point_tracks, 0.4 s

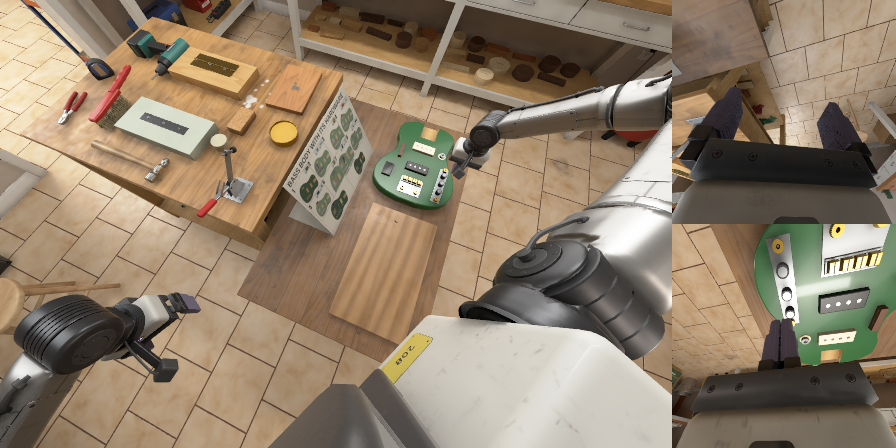R 407 -189 754, 0 34 94, -92 -38 14, 0. L -338 199 452, 0 34 94, -75 62 -23, 94. Base. Camera 808, 0 -34 -94
0: (477.1, 142.7, 0.641)
1: (459.0, 167.9, 0.752)
2: (453.0, 165.9, 0.755)
10: (111.8, 327.0, 0.340)
11: (140.6, 342.4, 0.439)
12: (192.7, 301.8, 0.465)
base: (0.000, 0.000, 0.000)

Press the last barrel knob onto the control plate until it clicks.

0: (496.0, 110.1, 0.644)
1: (483.8, 142.9, 0.751)
2: (460.6, 135.3, 0.762)
10: (111.9, 326.9, 0.340)
11: (140.7, 342.3, 0.440)
12: (192.8, 301.8, 0.465)
